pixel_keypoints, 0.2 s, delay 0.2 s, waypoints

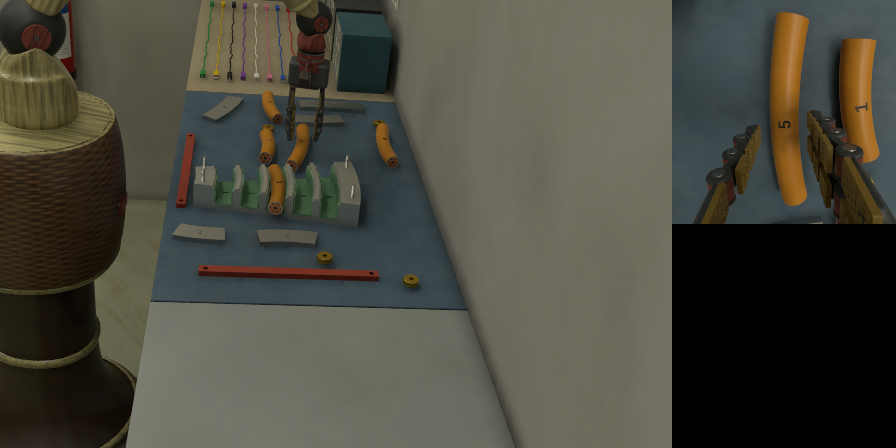R -78 -224 2062, -11 85 51, -99 -13 1, 47. Base. Camera 935, 10 -85 -51

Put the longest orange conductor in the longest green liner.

R470310508480381508452376508 B500500500
